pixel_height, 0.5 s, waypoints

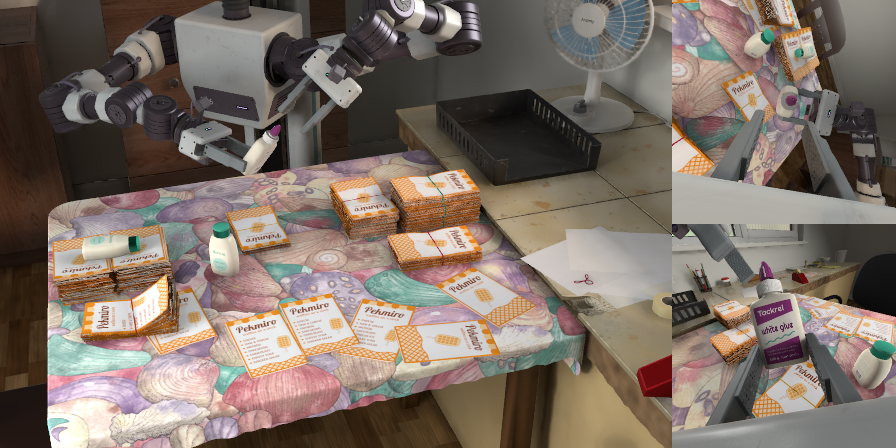R -183 755 1540, 85 24 -47, -43 -19 -88, 54. L -102 676 1554, -71 67 -24, -68 -56 47, 49. Camera 902, -1 50 86, 100 2 0

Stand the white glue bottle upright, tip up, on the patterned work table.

R251162147500500499491 L259152170500500500500
